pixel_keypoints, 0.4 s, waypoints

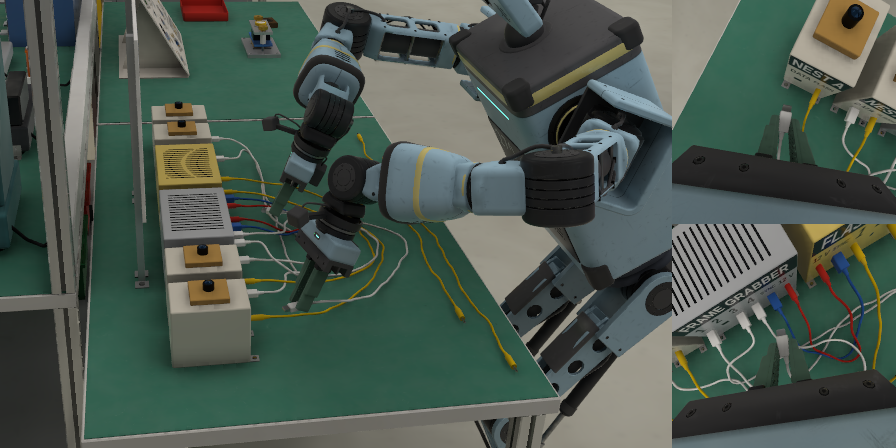R -108 -33 1784, -46 77 44, 11 -44 89, 15. L -54 117 1496, -42 88 23, -42 -42 80, 15. Base. Camera 868, 5 -89 -45

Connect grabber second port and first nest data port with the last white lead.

R454429470425516469425508462 L479541493443632495446643503 B500500500
